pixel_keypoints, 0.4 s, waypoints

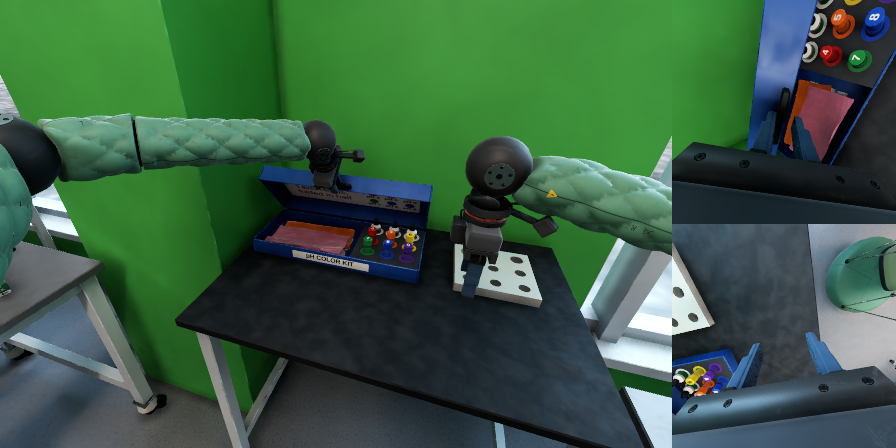R 239 96 566, 0 86 50, -32 48 -82, 60. L -1 -110 884, 20 36 91, -24 92 -31, 23. Base. Camera 1387, 0 -87 -50

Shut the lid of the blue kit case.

R646491500 L483440481494470492497454484 B500500500
